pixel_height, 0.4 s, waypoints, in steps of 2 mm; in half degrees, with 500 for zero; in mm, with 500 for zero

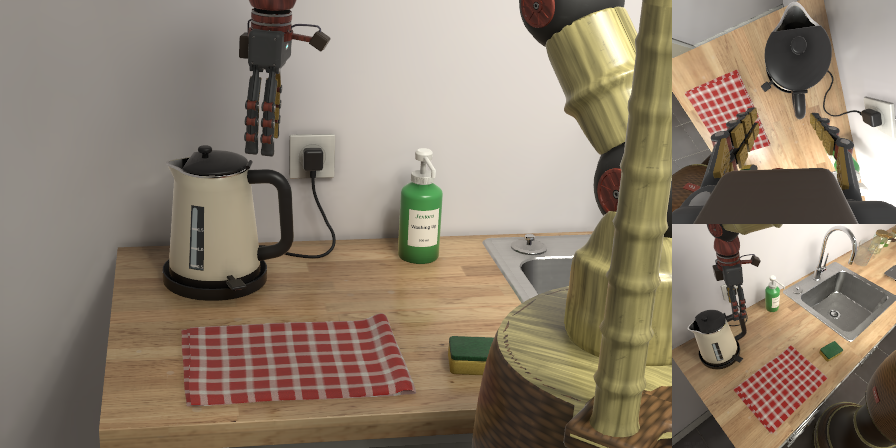R -100 559 1733, -4 100 -1, 17 2 99, 85. Camera 1746, 1 38 93, 100 -2 0

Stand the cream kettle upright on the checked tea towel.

R270145580501494501500
